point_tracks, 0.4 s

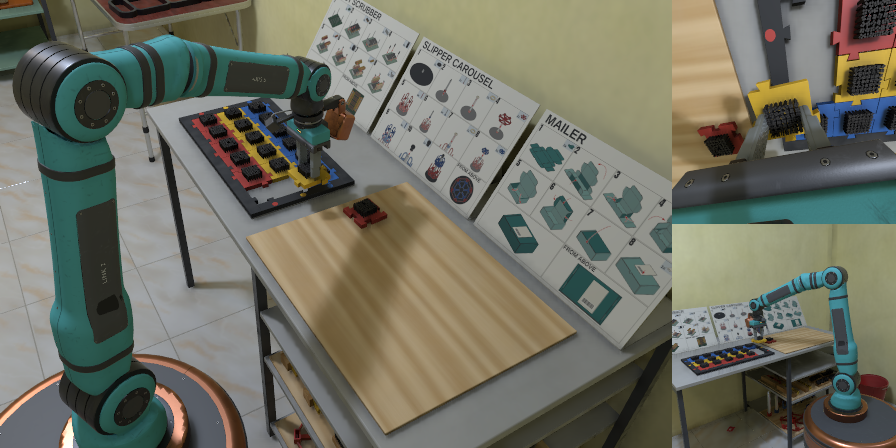R -64 -134 1433, -1 77 63, -58 -52 62, 41. Camera 893, 2 -77 -63
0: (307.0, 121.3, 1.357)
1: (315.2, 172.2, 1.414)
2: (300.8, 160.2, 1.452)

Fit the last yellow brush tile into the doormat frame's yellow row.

0: (289.8, 126.2, 1.403)
1: (293.5, 171.4, 1.472)
2: (289.4, 167.0, 1.486)
